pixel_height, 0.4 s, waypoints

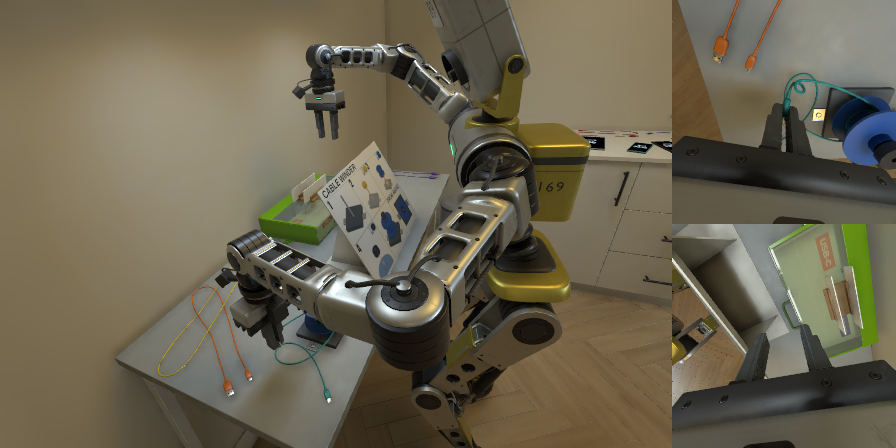R -47 248 987, 0 100 0, -80 0 60, 40. L -168 500 446, 1 100 0, 63 0 78, 7. Base. Camera 575, -5 49 87, 100 10 0

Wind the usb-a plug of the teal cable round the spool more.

R327133327 L310350074500446499493 B500500500
